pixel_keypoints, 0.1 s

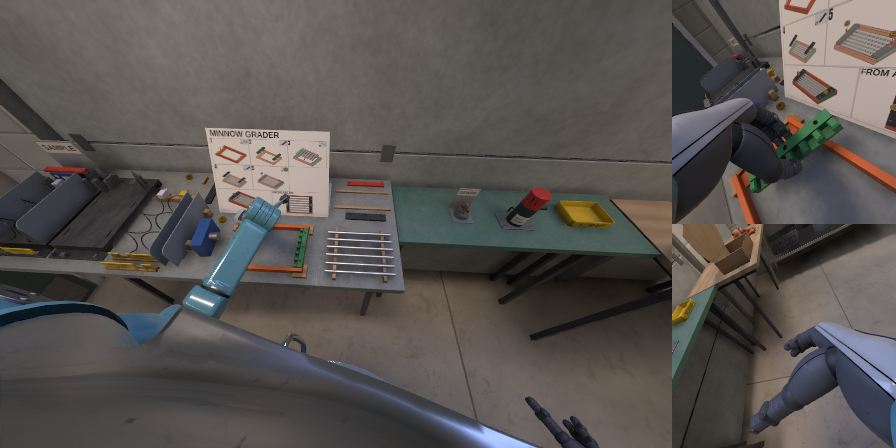R 437 382 448, 6 -39 92, 86 49 15, 96, tips 15 -12 123, 21 106 124, 4 106 125. L -258 16 734, 4 44 90, 92 34 -20, 25, tips 15 -26 124, 24 -66 125, 6 -66 125. Base. Head 18 52. Camera 1511, 0 -61 -79

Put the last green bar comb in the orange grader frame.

R782891500 L394477501414510497405507491t502481495i499510497m500508497 B500500500 E499500
